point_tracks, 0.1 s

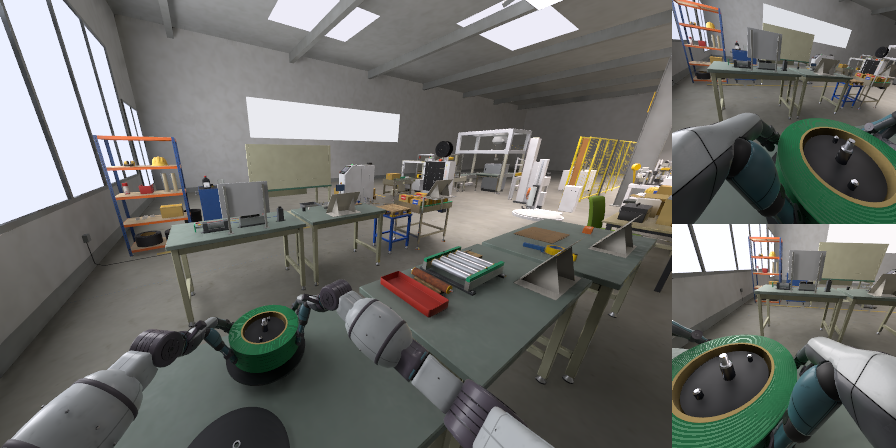R -157 386 850, -45 89 11, -36 -29 89, 88, tips 22 -15 151, 21 133 151, 9 54 93. L -358 410 776, 56 66 49, 41 29 -86, 119, tips 21 12 152, 30 -130 153, 6 -130 154. Base. Camera 738, 0 -95 -30
0: (307.4, 297.8, 0.837)
1: (296.5, 335.1, 0.802)
2: (290.9, 315.4, 0.898)
3: (0.022, -0.015, 0.151)
4: (0.021, 0.133, 0.151)
5: (0.009, 0.054, 0.093)
10: (202.0, 326.2, 0.717)
11: (232.0, 357.6, 0.716)
12: (231.4, 327.5, 0.836)
13: (0.021, 0.012, 0.152)
14: (0.030, -0.130, 0.153)
15: (0.006, -0.130, 0.154)
base: (0.000, 0.000, 0.000)

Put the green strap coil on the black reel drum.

0: (304.7, 302.3, 0.835)
1: (292.7, 338.3, 0.806)
2: (288.4, 320.6, 0.889)
3: (0.043, 0.011, 0.156)
4: (0.026, 0.112, 0.157)
10: (206.6, 329.5, 0.723)
11: (237.0, 358.3, 0.729)
12: (235.2, 330.7, 0.838)
13: (0.042, -0.012, 0.156)
14: (0.034, -0.110, 0.158)
